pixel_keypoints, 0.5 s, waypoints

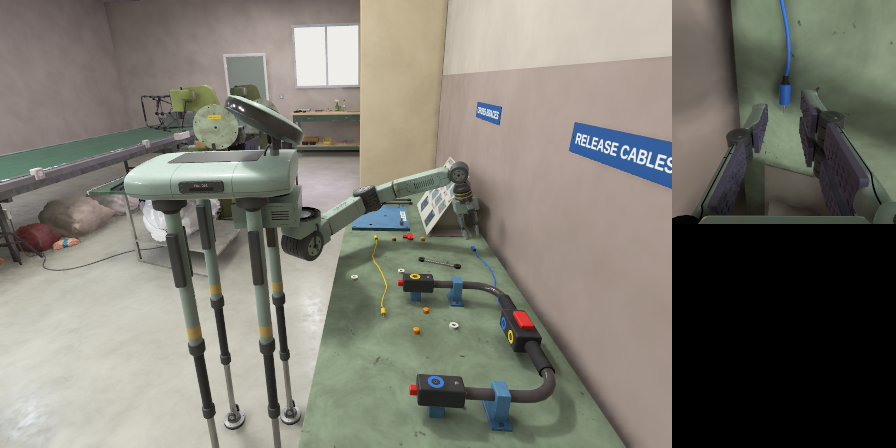R 522 32 1429, 29 90 33, -95 26 15, 30. Base. Camera 633, -2 -93 -36

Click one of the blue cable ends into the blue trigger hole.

R640485500644528504630528501 B500500500
